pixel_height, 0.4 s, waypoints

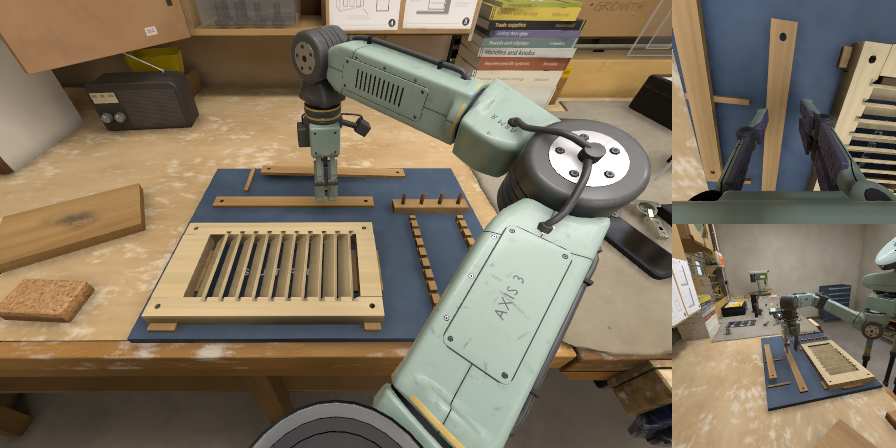R -23 360 490, 0 100 -1, 11 -1 -99, 40. Base. Head 0 44. Camera 433, 0 69 72, 100 0 0

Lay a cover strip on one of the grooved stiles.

R333182073501513500500 B500500500 E500500
